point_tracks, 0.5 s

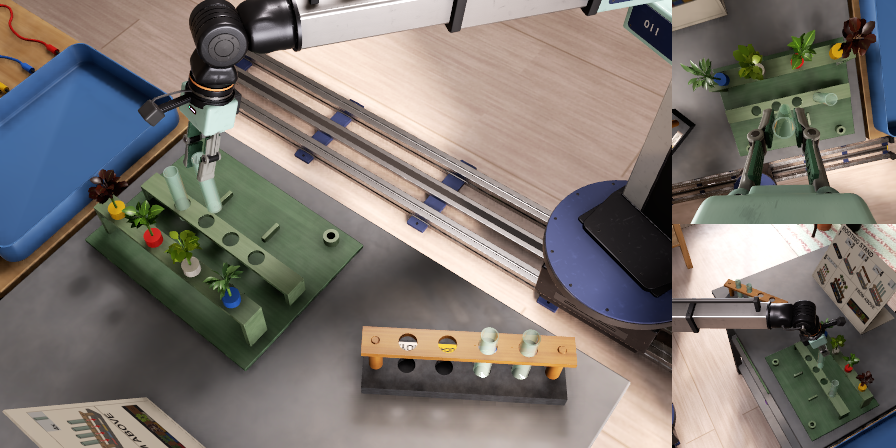R -208 -92 1198, -23 72 66, -63 -62 46, 25. Base. Camera 1164, -5 -56 -83
0: (207.9, 98.4, 1.119)
1: (206.6, 171.7, 1.188)
2: (190.4, 154.5, 1.209)
base: (0.000, 0.000, 0.000)

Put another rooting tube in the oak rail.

0: (280.5, 128.2, 1.060)
1: (273.5, 199.9, 1.133)
2: (263.6, 192.4, 1.142)
